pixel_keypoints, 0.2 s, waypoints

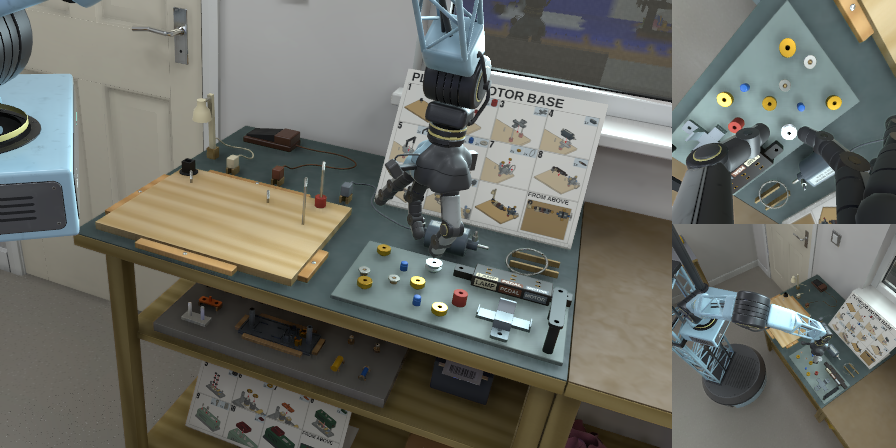R 158 20 1099, -9 87 48, -39 -48 79, 36, tips 0 -31 176, 30 124 157, 0 28 178, -30 124 157. Base. Camera 615, 8 -87 -48

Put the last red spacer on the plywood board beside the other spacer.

R637467455631575458615551456t500500500i500501500m500501500r500500500 B500500500
